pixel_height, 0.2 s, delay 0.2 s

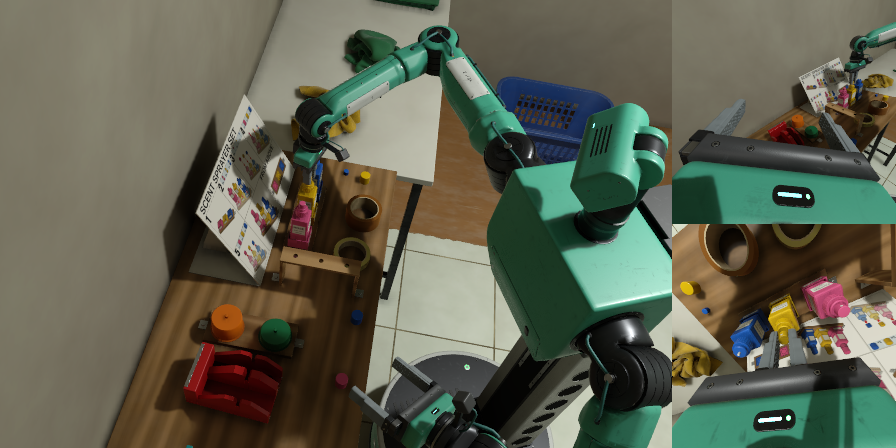R 47 1244 1106, 0 100 0, -43 0 -90, 14. L 164 982 434, -72 13 69, 68 38 63, 110. Camera 1426, 7 79 61, 100 -9 0

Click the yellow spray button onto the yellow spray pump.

R308181162500500500486 L379379444
